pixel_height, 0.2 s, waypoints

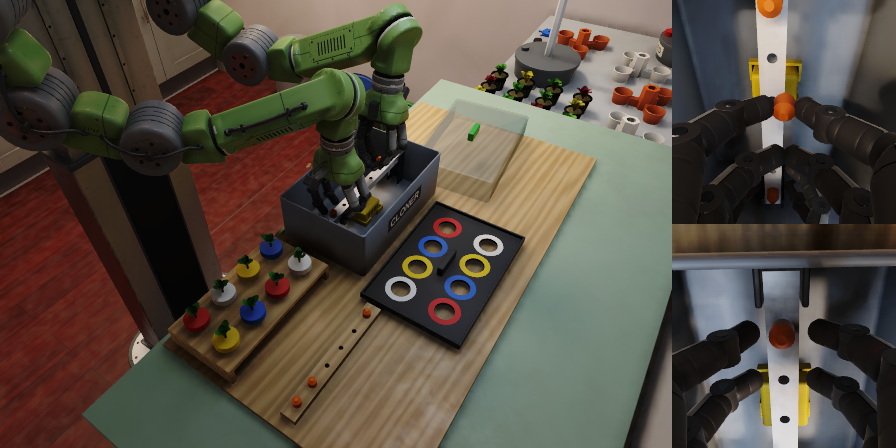R -17 681 722, -1 100 0, -82 0 57, 30, tips 18 -23 147, 18 23 147, -18 23 147, -18 -23 147. L 60 634 813, -12 98 -18, 82 -1 -57, 11, tips 18 13 146, 18 -14 147, -18 -5 146, -18 7 146. Base. Camera 774, -2 71 71, 100 3 0

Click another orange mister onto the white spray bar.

R338209090501500499501t500500500i500500500m500500500r500500500 L376157131501500500489t500496498i500506498m500506497r500495498 B500500500
